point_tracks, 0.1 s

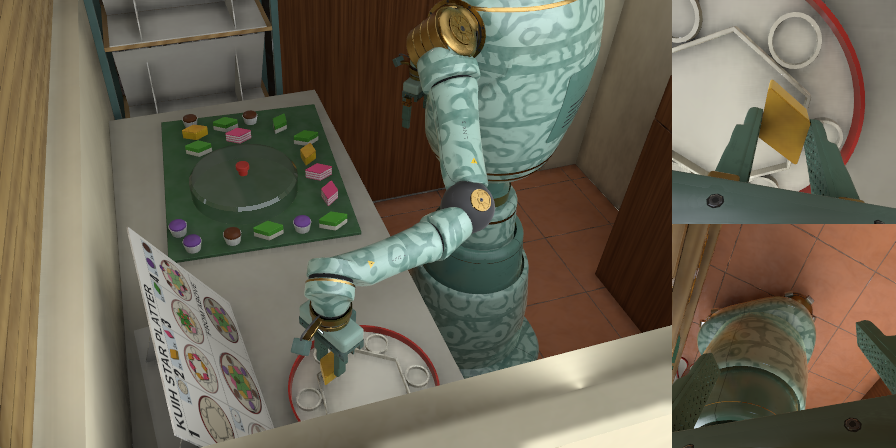R 229 -313 1891, -1 75 67, 56 -55 62, 110. L -8 243 1178, 0 74 67, -69 -49 54, 35. Base. Camera 1034, 0 -74 -67
0: (419.6, 75.2, 1.811)
1: (404.2, 123.3, 1.851)
2: (426.5, 103.0, 1.932)
10: (330.0, 316.9, 1.097)
11: (319.9, 351.4, 1.192)
12: (340.9, 370.0, 1.163)
base: (0.000, 0.000, 0.000)

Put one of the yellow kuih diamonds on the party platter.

0: (419.6, 75.2, 1.812)
1: (404.2, 123.3, 1.851)
2: (426.5, 103.0, 1.932)
10: (328.5, 318.3, 1.097)
11: (320.3, 353.0, 1.193)
12: (340.0, 370.0, 1.165)
